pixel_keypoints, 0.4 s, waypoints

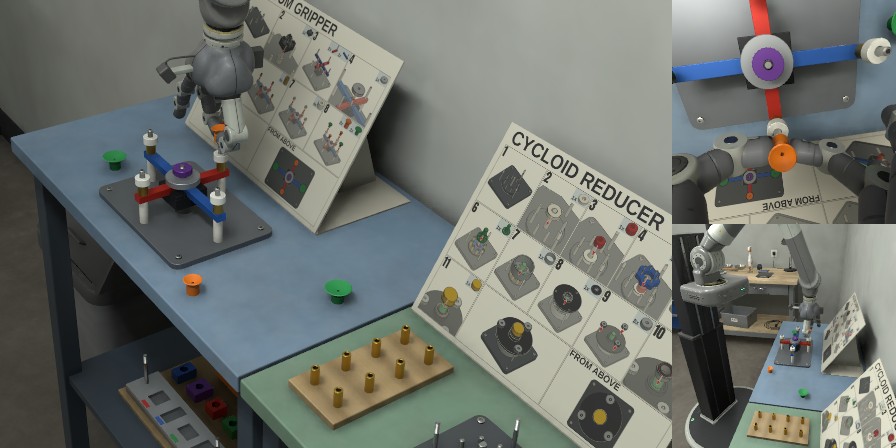R -184 -136 1724, -10 78 62, -44 -59 67, 9, tips 0 -19 157, 30 98 175, 0 13 159, -30 99 175. Camera 962, 5 -83 -55

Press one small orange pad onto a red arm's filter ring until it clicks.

R387276501386379502382369499t500503499i500500500m500494497r500500500
